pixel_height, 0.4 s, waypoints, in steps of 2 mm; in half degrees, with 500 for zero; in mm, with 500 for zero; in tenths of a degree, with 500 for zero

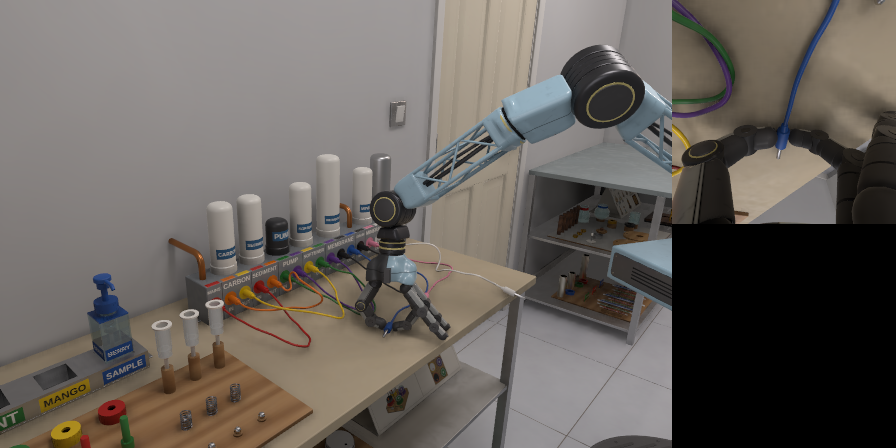R 125 611 1035, -1 98 -21, 96 -4 -26, 12, tips 0 -20 157, 30 122 160, 0 15 160, -30 121 161. Base. Camera 1415, 0 33 95, 100 0 0

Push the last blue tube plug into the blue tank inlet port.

R389329400500500499488t500522486i500492506m500466474r500494505 B500500500
